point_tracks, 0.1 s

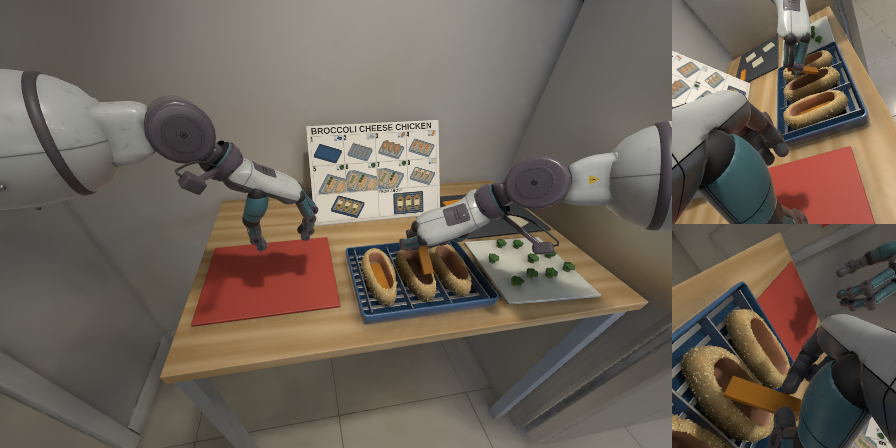R 195 48 599, -9 37 92, -99 10 -14, 8, tips 23 37 134, 26 75 136, 9 56 78. L -106 25 521, -1 79 61, -90 25 -34, 67, tips 22 -14 153, 30 -101 155, 6 -102 155. Base. Camera 1369, 0 -79 -61
0: (443.9, 225.1, 0.488)
1: (424.7, 243.2, 0.600)
2: (413.4, 244.5, 0.597)
3: (0.023, 0.037, 0.134)
4: (0.026, 0.075, 0.136)
5: (0.009, 0.056, 0.078)
10: (274.5, 182.4, 0.448)
11: (260.9, 241.2, 0.506)
12: (302.9, 229.6, 0.536)
13: (0.022, -0.014, 0.153)
14: (0.030, -0.101, 0.155)
15: (0.006, -0.102, 0.155)
base: (0.000, 0.000, 0.000)

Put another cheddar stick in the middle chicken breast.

0: (442.5, 226.8, 0.485)
1: (421.6, 244.3, 0.598)
2: (413.4, 245.1, 0.595)
3: (0.025, 0.049, 0.129)
4: (0.028, 0.064, 0.130)
10: (274.6, 182.4, 0.449)
11: (260.8, 241.2, 0.507)
12: (303.1, 229.5, 0.537)
